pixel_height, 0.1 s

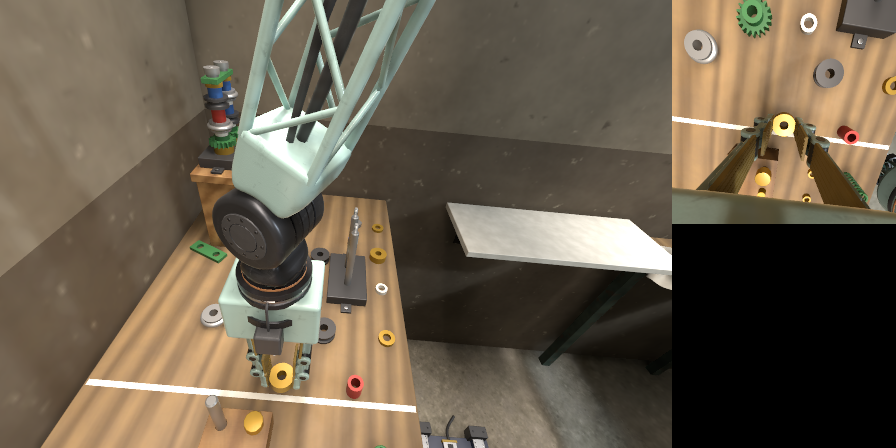R -51 529 250, 0 100 0, 100 0 -4, 40. Base. Camera 566, 5 62 78, 100 -8 0

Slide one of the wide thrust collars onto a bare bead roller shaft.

R285353075500500500490 B500500500
